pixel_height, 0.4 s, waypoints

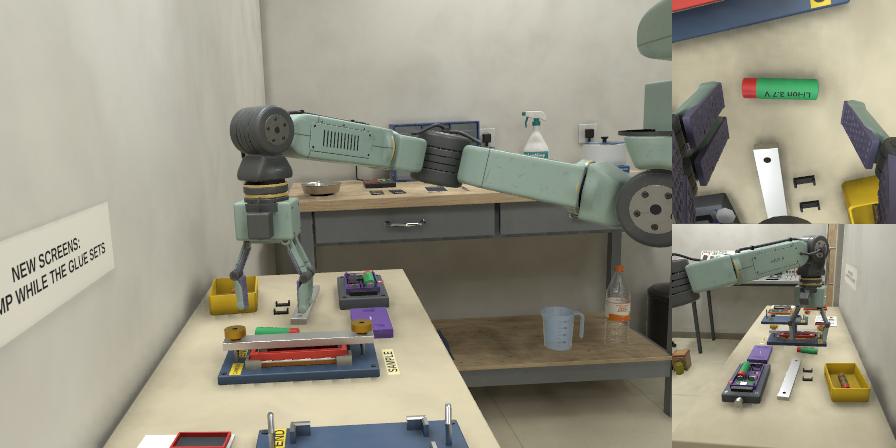R -103 254 849, 0 100 0, -98 0 18, 82. Base. Camera 314, -1 17 99, 100 4 0

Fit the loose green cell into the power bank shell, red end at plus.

R277319029500501500500 B500500500
